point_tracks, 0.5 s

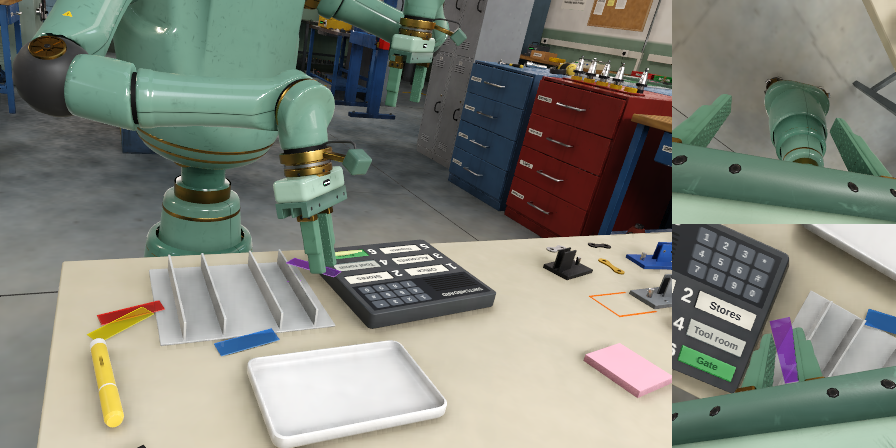R -18 50 719, 14 97 21, -45 25 -86, 21. L 140 -259 1085, -14 92 38, -52 26 -82, 110. Camera 381, 14 -92 -38
0: (308.0, 172.8, 0.694)
1: (328.4, 255.2, 0.737)
2: (314.3, 264.5, 0.702)
10: (414.1, 35.7, 1.039)
11: (389.2, 99.2, 1.032)
12: (415.3, 94.9, 1.138)

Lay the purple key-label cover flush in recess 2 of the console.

0: (340.1, 179.6, 0.697)
1: (357.2, 251.5, 0.763)
2: (364.4, 261.9, 0.731)
10: (414.1, 35.7, 1.039)
11: (389.2, 99.2, 1.032)
12: (415.3, 95.0, 1.138)
